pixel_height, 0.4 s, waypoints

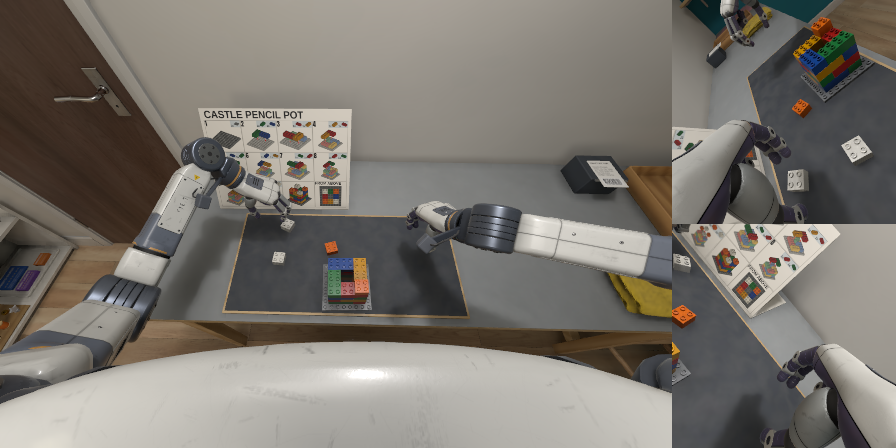R 205 551 310, 0 100 0, -31 0 95, 55, tips 15 12 124, 24 81 126, 6 81 126, -10 40 66, -21 39 59. L -179 586 396, 0 100 0, -100 0 4, 54, tips 15 -12 125, 24 -81 125, 6 -81 125, -10 -40 66, -22 -39 60. Base. Head -1 58. Camera 696, 0 85 53, 100 0 0

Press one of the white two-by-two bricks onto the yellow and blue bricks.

R456234143499481500501t500499500i500500500l500500500 L284215068501544500499t500500500i500500500m500500500l501500500 B500500500
